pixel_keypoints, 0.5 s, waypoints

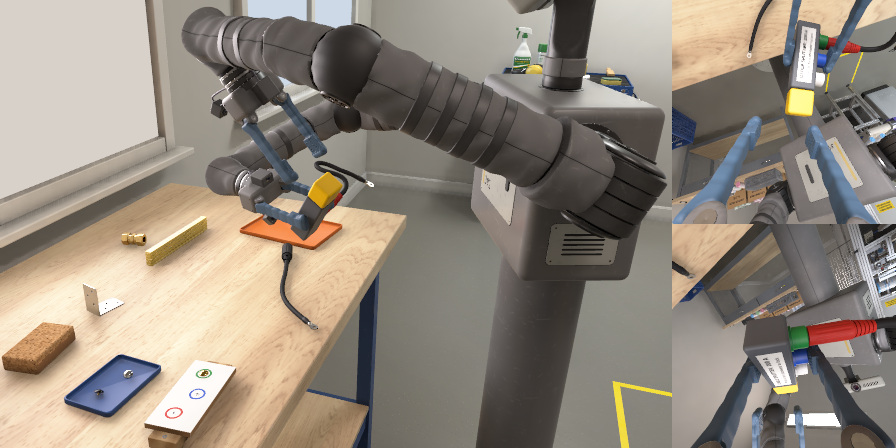R -43 -26 1174, 78 31 -54, 61 -55 57, 62. L -58 -109 1044, 58 78 24, 58 -60 54, 66. Camera 619, 2 -92 -39

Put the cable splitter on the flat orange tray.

R424408621448470659468453657 L422317498
